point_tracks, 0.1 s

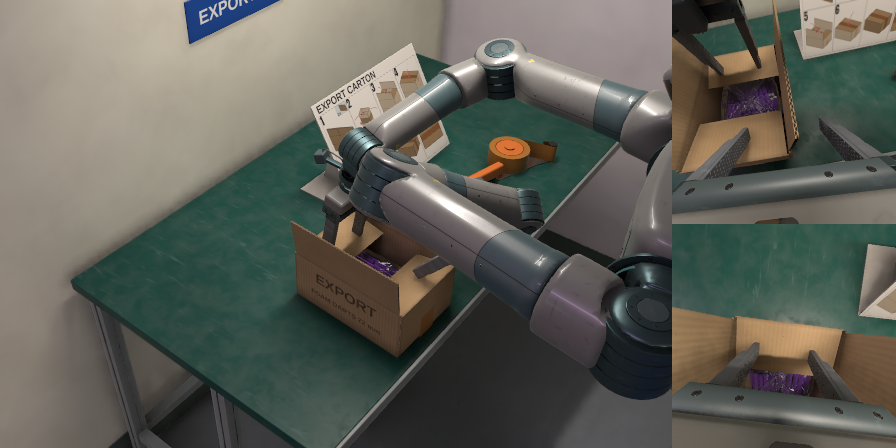R 15 36 1637, -13 68 72, 65 -48 58, 90. L 218 66 1595, -47 34 81, 66 -47 58, 128. Base. Camera 1204, 0 -77 -64
0: (350.0, 200.6, 1.551)
1: (325.0, 252.6, 1.605)
2: (358.0, 227.4, 1.669)
10: (474.3, 235.4, 1.497)
11: (458.6, 237.3, 1.638)
12: (417.6, 272.0, 1.551)
base: (0.000, 0.000, 0.000)

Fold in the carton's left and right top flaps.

0: (350.3, 198.0, 1.547)
1: (325.1, 250.1, 1.601)
2: (358.4, 224.9, 1.665)
10: (478.3, 232.0, 1.493)
11: (462.7, 233.7, 1.634)
12: (422.0, 269.4, 1.549)
